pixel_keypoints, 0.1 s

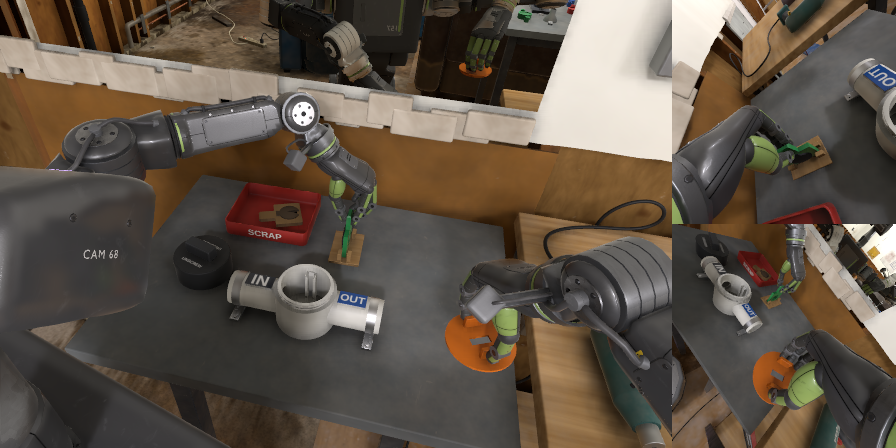R 181 133 569, -5 76 64, -21 -64 74, 49, tips 15 14 124, 20 78 126, 4 78 125, -12 72 122, -28 74 109. L 28 -13 861, -4 76 65, -99 -12 8, 4, tips 15 -35 124, 21 -53 126, 4 -55 125, -13 -48 122, -28 -49 110. Base. Camera 636, 5 -76 -65

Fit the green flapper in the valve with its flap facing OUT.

R671555500653685510634632491t501513499i500492499m500494499r500501500l500500500 L518403495509484495519485495t502488496i500508497m500504498r500500500l500500500 B500500500
